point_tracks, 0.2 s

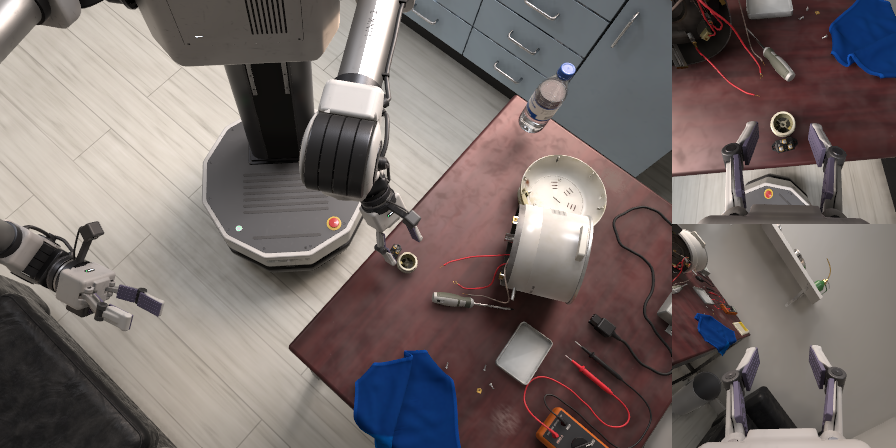R -302 138 831, 89 37 -26, -33 13 -94, 63. L 139 48 1111, 43 70 57, -74 63 -22, 63. Camera 1139, 1 -33 -95
0: (80.3, 281.6, 0.862)
1: (157.0, 305.1, 0.870)
2: (120.9, 320.4, 0.792)
10: (379.9, 204.5, 1.043)
11: (387.5, 259.2, 1.102)
12: (416.1, 233.3, 1.120)

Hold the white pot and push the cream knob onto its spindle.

0: (80.5, 281.7, 0.862)
1: (157.2, 305.2, 0.870)
2: (121.2, 320.5, 0.792)
10: (383.2, 212.9, 1.068)
11: (390.2, 266.2, 1.127)
12: (418.4, 241.1, 1.145)
